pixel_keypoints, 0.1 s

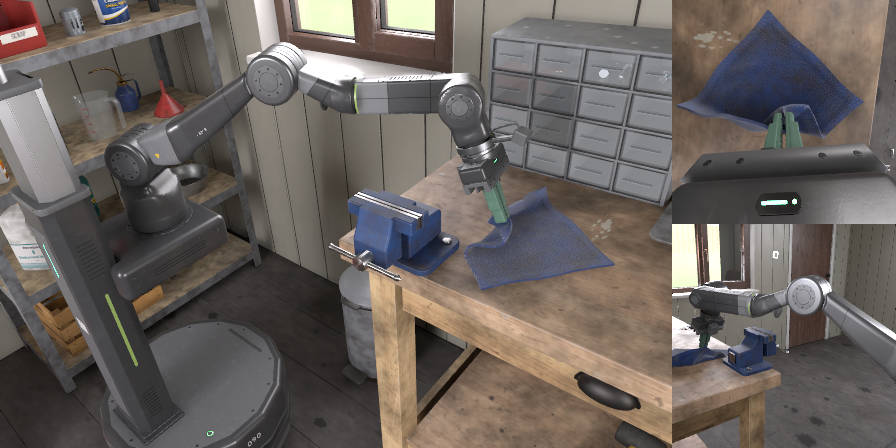R 306 -18 998, 40 86 32, -53 51 -68, 4. Camera 1506, -10 -83 -55

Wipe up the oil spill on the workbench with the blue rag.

R650429494676510486673519490
